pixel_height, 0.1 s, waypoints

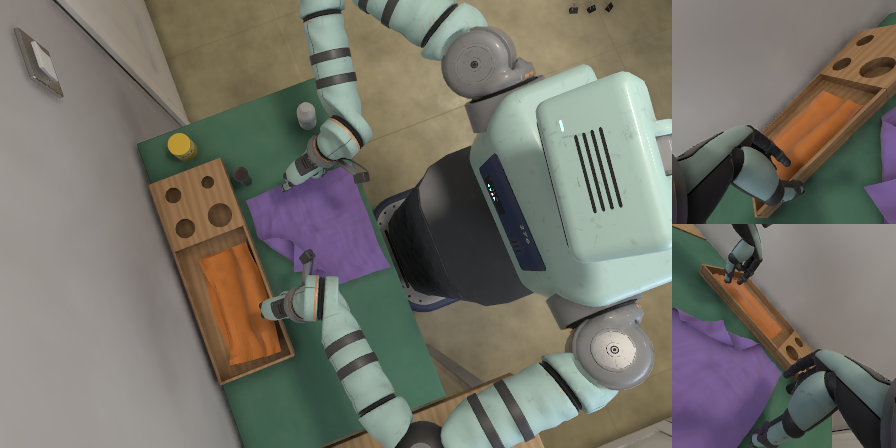R -70 1062 205, -1 100 -1, -92 -1 -40, 48, tips 13 -2 105, 13 81 105, 5 37 62. L -114 1076 -42, 4 100 6, 93 -6 37, 12, tips 13 -22 105, 13 -57 106, 5 -36 63. Base. Camera 1165, 0 99 11, 100 0 0

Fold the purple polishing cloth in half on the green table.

R306178098500499500499t500500500i500500500m500500499 L281298089500497499500t500500499i499500499m500500500 B501500500
